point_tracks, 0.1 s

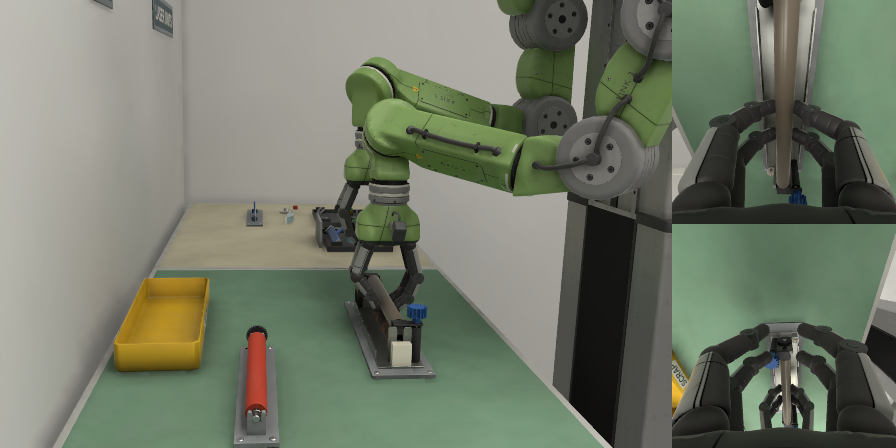R 57 19 1244, -2 98 19, 100 1 10, 30, tips 19 -23 147, 18 23 147, -18 22 147, -18 -22 147. L 73 115 1089, -2 98 19, -100 -1 -10, 12, tips 18 14 145, 18 -14 145, -18 -14 145, -18 15 145. Base. Camera 377, 2 -98 -19
0: (370.8, 164.6, 1.221)
1: (353.9, 234.2, 1.242)
2: (383.0, 234.4, 1.246)
3: (0.019, -0.023, 0.147)
4: (0.018, 0.023, 0.147)
5: (-0.018, 0.022, 0.147)
6: (-0.018, -0.022, 0.147)
10: (386.9, 220.8, 1.066)
11: (373.2, 299.4, 1.087)
12: (394.5, 299.3, 1.090)
13: (0.018, 0.014, 0.145)
14: (0.018, -0.014, 0.145)
15: (-0.018, -0.014, 0.145)
16: (-0.018, 0.015, 0.145)
base: (0.000, 0.000, 0.000)

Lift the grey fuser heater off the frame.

6: (-0.018, -0.023, 0.147)
10: (386.7, 218.3, 1.065)
11: (377.1, 296.9, 1.087)
12: (390.3, 296.8, 1.089)
13: (0.018, -0.011, 0.132)
14: (0.018, 0.022, 0.124)
15: (-0.018, 0.022, 0.124)
16: (-0.018, -0.021, 0.124)
